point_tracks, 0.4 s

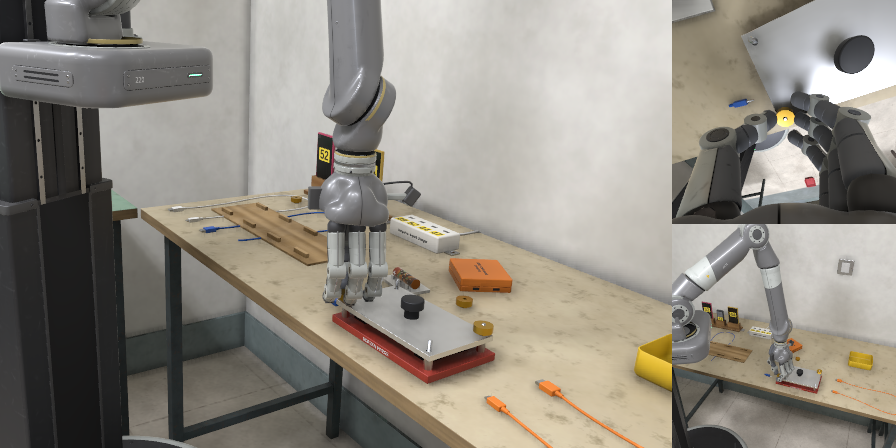R 17 92 1037, -5 95 30, 20 30 -93, 22, tips 0 -21 174, 30 17 176, 0 24 179, -30 17 176. Base. Camera 458, 5 -95 -30
0: (351.1, 207.3, 1.001)
1: (343.4, 278.5, 1.056)
2: (349.4, 289.2, 1.017)
3: (0.000, -0.021, 0.174)
4: (0.030, 0.017, 0.176)
5: (0.000, 0.024, 0.179)
6: (-0.030, 0.017, 0.176)
base: (0.000, 0.000, 0.000)

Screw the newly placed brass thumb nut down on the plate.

0: (351.8, 208.0, 1.001)
1: (352.4, 282.3, 1.046)
2: (341.4, 287.1, 1.026)
3: (0.000, -0.015, 0.172)
4: (0.030, 0.018, 0.177)
5: (0.000, 0.014, 0.176)
6: (-0.030, 0.018, 0.176)
